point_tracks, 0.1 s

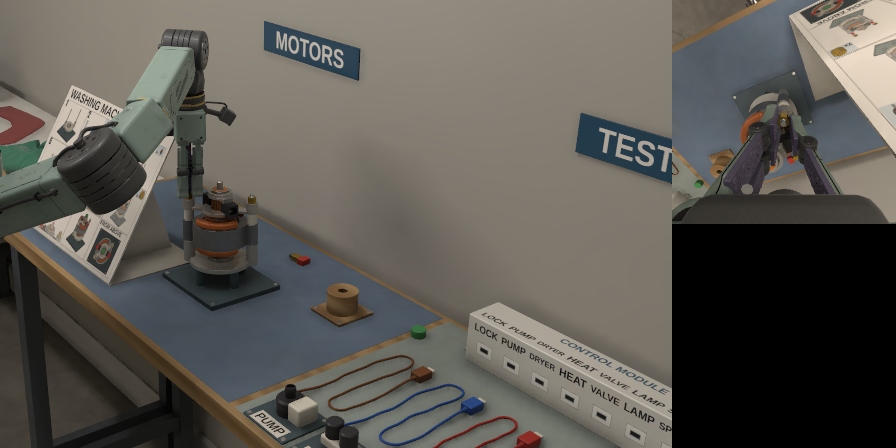R -263 -69 1705, -3 92 39, -30 -38 87, 12. Base. Camera 791, 4 -92 -38
0: (186.1, 120.3, 1.658)
1: (189.5, 187.9, 1.691)
2: (186.5, 181.6, 1.720)
base: (0.000, 0.000, 0.000)

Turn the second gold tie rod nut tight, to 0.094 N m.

0: (185.4, 120.2, 1.659)
1: (188.7, 188.9, 1.686)
2: (185.1, 180.9, 1.723)
